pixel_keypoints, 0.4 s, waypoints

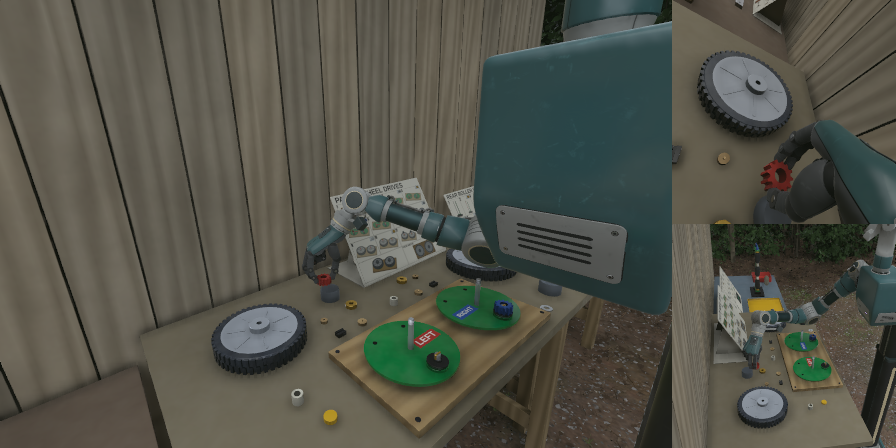R -34 141 879, 5 94 32, -98 10 -15, 28, tips 15 24 124, 24 67 126, 6 67 125, -10 41 58, -21 41 53. Base. Camera 501, -5 -95 -31

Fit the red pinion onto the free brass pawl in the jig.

R510521446518584450506589444t502515496i499492498m500493498r499501498l500501498 B500500500
